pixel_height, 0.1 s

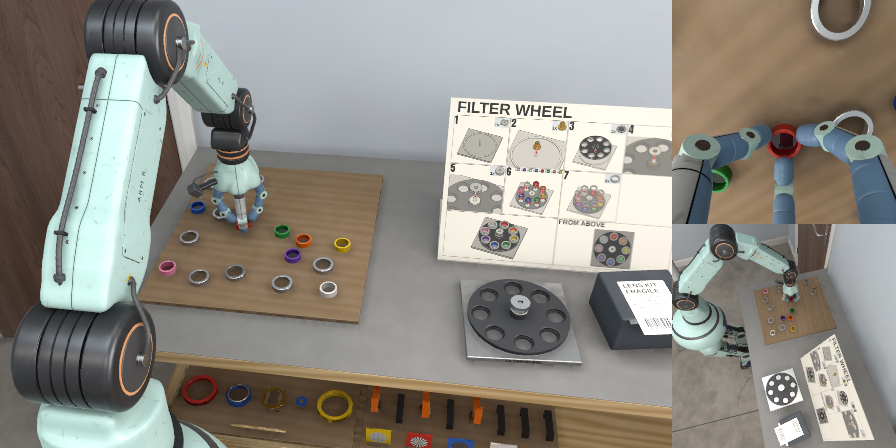R -205 802 1010, 0 100 0, -18 0 98, 26, tips 0 -21 146, 18 11 146, -18 10 146. Base. Camera 829, -1 63 78, 100 2 0

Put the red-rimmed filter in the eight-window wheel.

R241215036500500500485t500507497i491494496m510494496 B500500500
